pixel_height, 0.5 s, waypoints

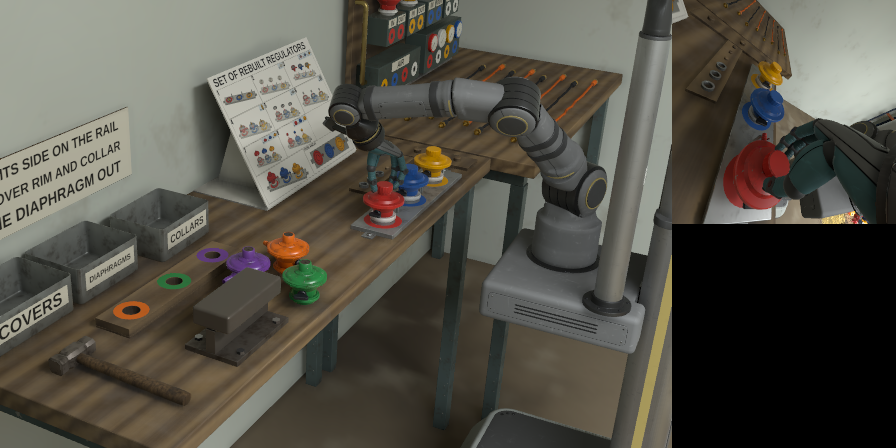R 128 759 1815, 0 100 0, 85 0 52, 33, tips 11 15 105, 21 61 106, 4 61 105. Base. Camera 850, 2 42 91, 100 -4 0

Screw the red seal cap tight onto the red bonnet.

R383183092500371500507t501496500i499505500m501504500 B500500500
